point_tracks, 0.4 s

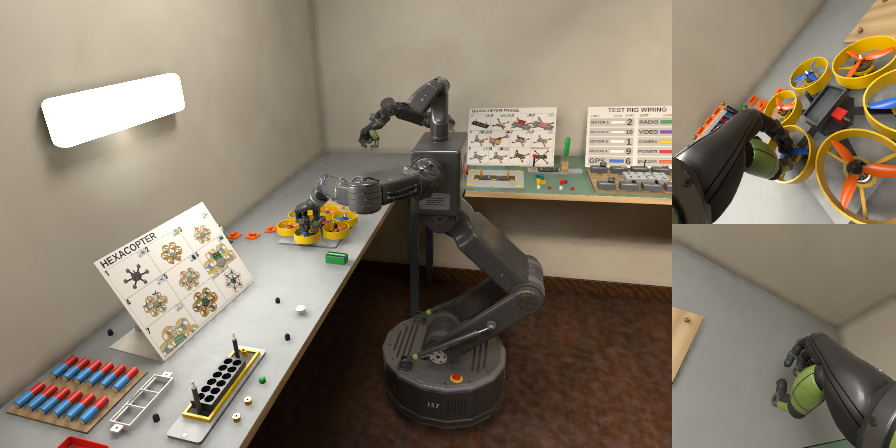R 154 -350 2255, 7 92 40, -77 -20 60, 11, tips 17 29 106, 18 65 108, 6 44 74, -10 40 66, -21 39 59. L -95 14 1773, 3 91 42, 78 25 -58, 17, tips 15 -32 125, 24 -60 125, 6 -67 127, -10 -40 66, -22 -39 59. Base. Camera 1590, -8 -92 -39
0: (367.1, 122.0, 2.207)
1: (370.9, 148.1, 2.246)
2: (365.5, 147.4, 2.264)
3: (0.017, 0.029, 0.106)
4: (0.018, 0.065, 0.108)
5: (0.006, 0.044, 0.074)
6: (-0.010, 0.040, 0.066)
7: (-0.021, 0.039, 0.059)
10: (307.4, 196.4, 1.723)
11: (312.8, 228.1, 1.763)
12: (305.3, 225.6, 1.784)
13: (0.015, -0.032, 0.125)
14: (0.024, -0.060, 0.125)
15: (0.006, -0.067, 0.127)
16: (-0.010, -0.040, 0.066)
17: (-0.022, -0.039, 0.059)
base: (0.000, 0.000, 0.000)

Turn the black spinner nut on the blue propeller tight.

0: (367.4, 122.0, 2.208)
1: (371.1, 148.1, 2.246)
2: (365.7, 147.4, 2.264)
4: (0.017, 0.065, 0.108)
5: (0.006, 0.044, 0.073)
10: (304.5, 195.1, 1.734)
11: (309.8, 226.6, 1.775)
12: (303.0, 224.3, 1.795)
13: (0.014, -0.032, 0.124)
14: (0.024, -0.061, 0.125)
15: (0.006, -0.059, 0.125)
